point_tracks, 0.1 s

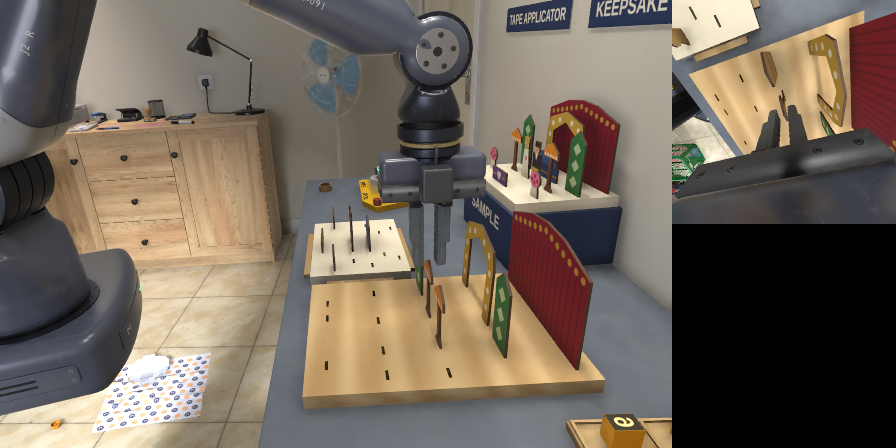R 109 35 532, 7 93 36, 100 -6 -2, 14. Base. Camera 336, -7 -93 -37
0: (428.6, 152.0, 0.489)
1: (413.3, 253.3, 0.533)
2: (442.5, 251.6, 0.532)
base: (0.000, 0.000, 0.000)

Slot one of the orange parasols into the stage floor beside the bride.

0: (428.1, 169.4, 0.497)
1: (413.1, 268.0, 0.540)
2: (441.8, 266.1, 0.540)
